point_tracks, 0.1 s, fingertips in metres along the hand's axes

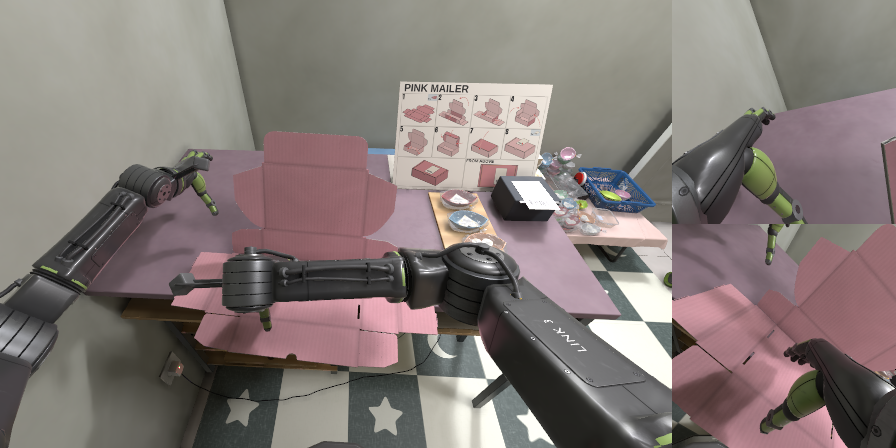R -128 146 587, 0 73 68, -3 -68 73, 96, tips 15 -10 124, 22 104 125, 4 105 125, -13 105 121, -28 103 103. L -310 -95 758, 27 35 90, 29 86 -43, 96, tips 15 37 106, 21 -130 107, 4 -130 108, -13 -131 104, -31 -125 83. Base. Head 3 46. Camera 1369, 0 -71 -71
0: (260.0, 257.3, 0.505)
1: (266.1, 324.1, 0.545)
2: (273.8, 273.2, 0.629)
3 thumb: (0.015, -0.010, 0.124)
4 index: (0.022, 0.104, 0.125)
5 middle: (0.004, 0.105, 0.125)
6 ring: (-0.013, 0.105, 0.121)
7 little: (-0.028, 0.103, 0.103)
10: (178.8, 160.2, 0.651)
11: (216.4, 204.5, 0.733)
12: (211.2, 168.0, 0.783)
13 thumb: (0.015, 0.037, 0.106)
14 index: (0.021, -0.130, 0.107)
15 middle: (0.004, -0.130, 0.108)
16 ring: (-0.013, -0.131, 0.104)
17 little: (-0.031, -0.125, 0.083)
base: (0.000, 0.000, 0.000)
head: (0.050, 0.800)

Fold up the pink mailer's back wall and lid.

0: (266.7, 256.8, 0.507)
1: (271.8, 323.5, 0.546)
2: (279.5, 272.9, 0.631)
10: (178.7, 160.3, 0.650)
11: (216.3, 204.6, 0.733)
12: (211.2, 168.0, 0.782)
16 ring: (-0.013, -0.130, 0.105)
17 little: (-0.031, -0.126, 0.084)
